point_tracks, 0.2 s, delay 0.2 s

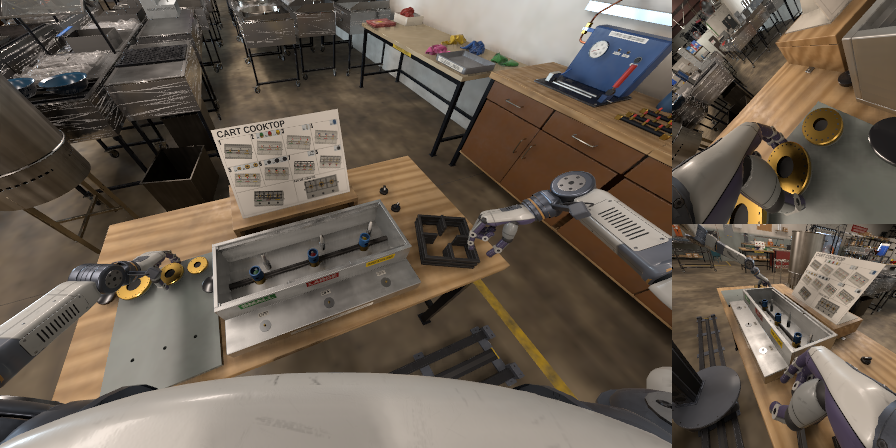R 389 66 599, -23 88 41, -89 -36 28, 17, tips 15 24 124, 15 70 125, 6 43 74, -10 40 66, -21 39 59. L -549 165 741, 0 62 79, 8 78 -61, 74, tips 15 -2 125, 24 -92 126, 7 -92 125, -10 -40 65, -21 -39 59. Base. Head 0 52. Camera 1524, 0 -62 -79
0: (504.6, 206.9, 0.550)
1: (487.9, 250.6, 0.594)
2: (473.0, 245.1, 0.604)
3: (0.015, 0.024, 0.124)
4: (0.015, 0.070, 0.125)
5: (0.006, 0.043, 0.074)
6: (-0.010, 0.040, 0.066)
7: (-0.021, 0.039, 0.059)
10: (145.0, 254.4, 0.647)
11: (163.7, 286.4, 0.712)
12: (174.3, 260.1, 0.770)
13: (0.015, -0.002, 0.125)
14: (0.024, -0.092, 0.126)
15: (0.007, -0.092, 0.125)
16: (-0.010, -0.040, 0.065)
17: (-0.021, -0.039, 0.059)
base: (0.000, 0.000, 0.000)
head: (-0.001, 0.907)

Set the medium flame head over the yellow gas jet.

0: (504.4, 206.9, 0.550)
1: (487.7, 250.5, 0.594)
2: (472.9, 245.1, 0.605)
4: (0.015, 0.068, 0.125)
5: (0.006, 0.044, 0.074)
6: (-0.010, 0.041, 0.066)
10: (142.3, 252.7, 0.639)
11: (162.4, 282.8, 0.709)
12: (171.4, 260.8, 0.757)
13: (0.016, -0.022, 0.125)
14: (0.023, -0.082, 0.126)
15: (0.007, -0.083, 0.124)
16: (-0.010, -0.040, 0.061)
17: (-0.020, -0.040, 0.054)
